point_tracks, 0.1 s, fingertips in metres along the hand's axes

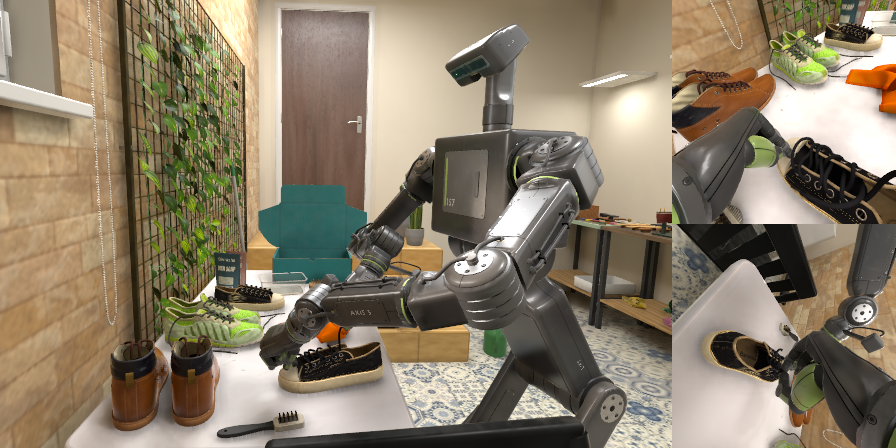R 17 231 931, -52 82 24, -15 19 -97, 0, tips 16 38 107, 19 52 109, 7 45 64, -11 43 56, -22 41 51. L -98 297 884, 14 85 51, 93 7 -36, 0, tips 8 -53 120, 19 -38 121, 6 -46 63, -10 -43 56, -22 -42 51. Base. Camera 467, 2 -99 -13
0: (371.6, 284.1, 0.902)
1: (343.3, 324.3, 0.940)
2: (342.1, 328.2, 0.921)
3 thumb: (0.016, 0.038, 0.107)
4 index: (0.019, 0.052, 0.109)
5 middle: (0.007, 0.045, 0.064)
6 ring: (-0.011, 0.043, 0.056)
7 little: (-0.022, 0.041, 0.051)
10: (277.4, 321.5, 0.823)
11: (293.3, 363.5, 0.881)
12: (284.9, 361.7, 0.888)
13 thumb: (0.008, -0.053, 0.120)
14 index: (0.019, -0.038, 0.121)
15 middle: (0.006, -0.046, 0.063)
16 ring: (-0.010, -0.043, 0.056)
17 little: (-0.022, -0.042, 0.051)
base: (0.000, 0.000, 0.000)

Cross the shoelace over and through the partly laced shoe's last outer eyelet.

0: (368.8, 286.7, 0.905)
1: (339.5, 326.0, 0.943)
2: (336.8, 328.8, 0.924)
3 thumb: (0.018, 0.043, 0.104)
4 index: (0.020, 0.047, 0.105)
6 ring: (-0.010, 0.043, 0.057)
10: (277.5, 317.3, 0.821)
11: (293.8, 359.7, 0.879)
12: (285.4, 358.0, 0.886)
13 thumb: (0.016, -0.064, 0.116)
14 index: (0.021, -0.029, 0.116)
15 middle: (0.007, -0.045, 0.063)
16 ring: (-0.010, -0.043, 0.057)
17 little: (-0.022, -0.041, 0.051)
